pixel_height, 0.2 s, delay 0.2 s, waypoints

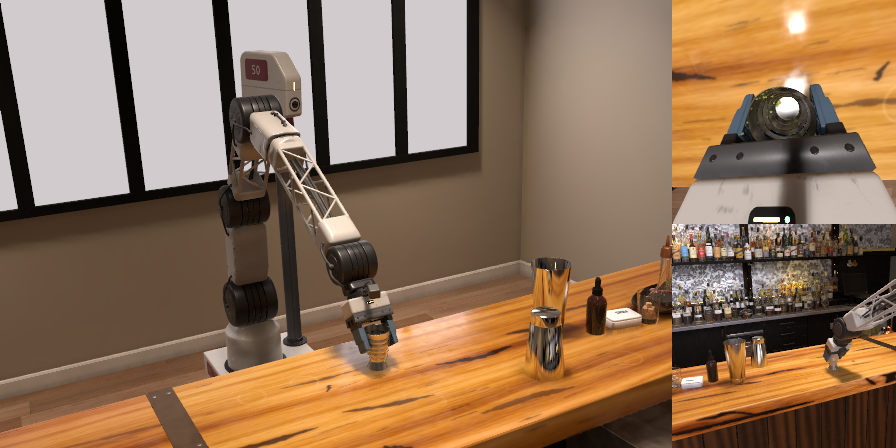R 58 660 1391, 26 82 -51, -90 0 -44, 58. Camera 719, -1 27 96, 100 5 0

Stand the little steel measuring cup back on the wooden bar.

R377342058500500500536
